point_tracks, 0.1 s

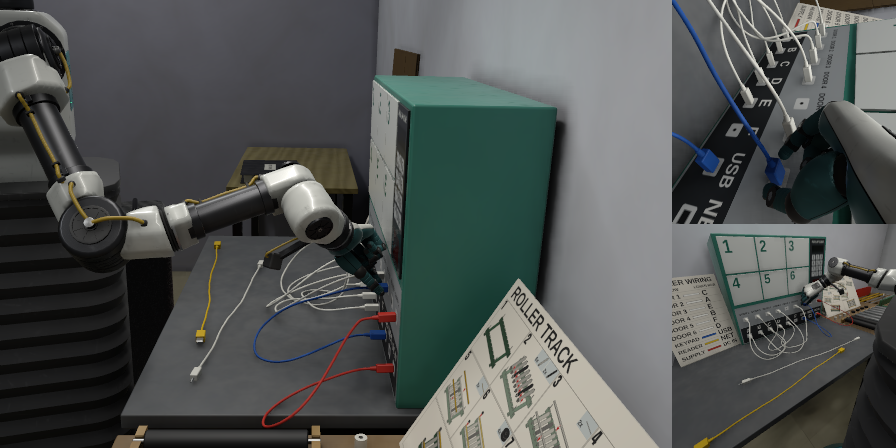R 71 103 1150, 63 73 25, -3 -31 95, 16, tips 15 25 124, 15 68 125, 6 44 66, -10 42 59, -22 41 54. Base. Camera 1386, 2 -96 -28
0: (332.0, 232.0, 1.120)
1: (376.5, 286.5, 1.133)
2: (374.8, 278.3, 1.167)
3: (0.015, 0.025, 0.124)
4: (0.015, 0.068, 0.125)
5: (0.006, 0.044, 0.066)
6: (-0.010, 0.042, 0.059)
7: (-0.022, 0.041, 0.054)
base: (0.000, 0.000, 0.000)

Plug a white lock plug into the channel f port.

0: (328.3, 228.0, 1.117)
1: (373.0, 282.7, 1.130)
2: (371.3, 274.6, 1.165)
3: (0.015, 0.026, 0.124)
5: (0.006, 0.044, 0.071)
6: (-0.010, 0.042, 0.063)
7: (-0.021, 0.039, 0.057)
